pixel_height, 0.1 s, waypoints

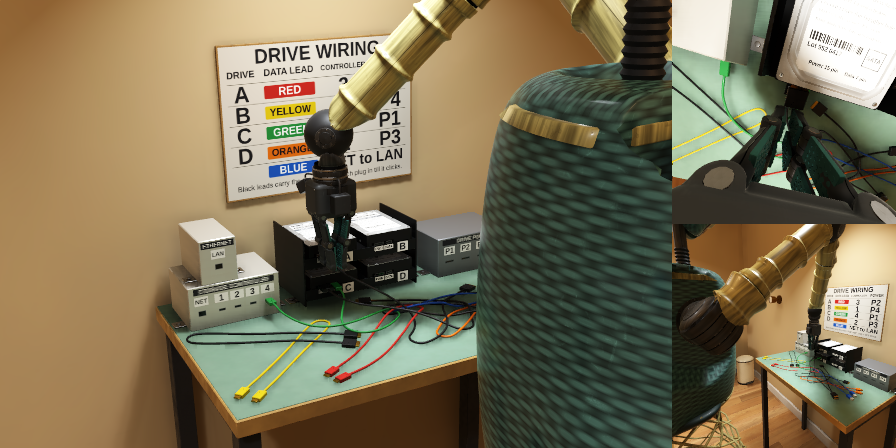R -22 507 1398, 0 100 -1, 90 0 44, 8. Base. Camera 619, -1 30 95, 100 3 0

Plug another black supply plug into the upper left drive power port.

R329254112500500500501 B500500500
